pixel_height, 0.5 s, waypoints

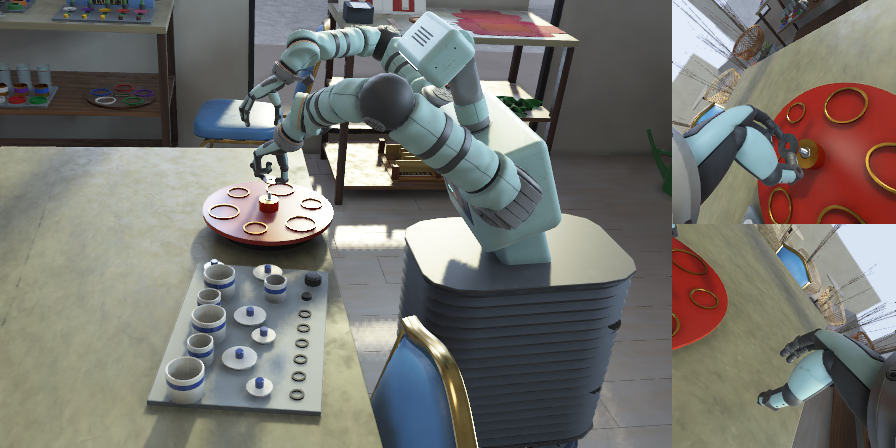R -140 614 1634, 0 100 0, -97 0 -24, 57, tips 13 4 105, 17 74 105, 3 74 105. L -99 655 1376, 3 100 -3, 89 -4 -45, 14, tips 14 -20 91, 14 -57 92, 5 -38 54. Base. Camera 765, 3 48 88, 100 -7 0

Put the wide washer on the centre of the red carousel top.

R261121150500500500501t500499500i500500500m500500500 L268193083492500490486t500497498i501504498m500500500 B500500500
